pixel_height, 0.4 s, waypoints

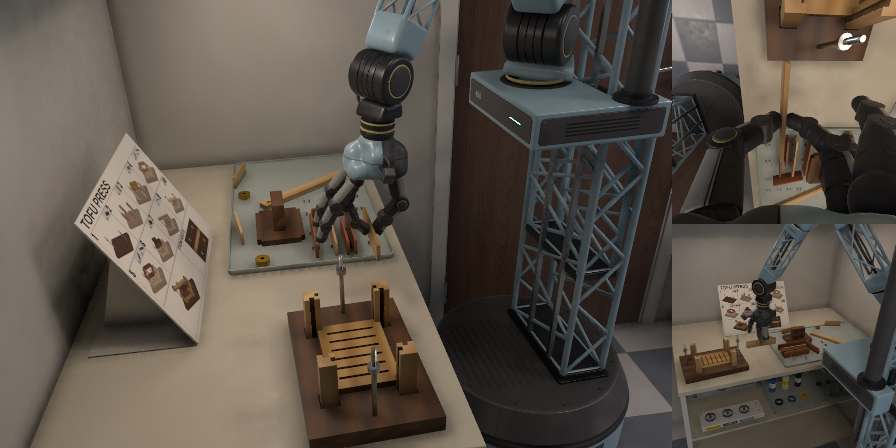R 42 535 981, -8 100 -1, -99 -8 -13, 1, tips 0 -14 175, 30 96 176, 0 10 177, -30 96 175. Camera 687, -2 48 88, 100 4 0

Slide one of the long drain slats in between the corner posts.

R376245163500501500499t500516492i500499500m500475487r500499500
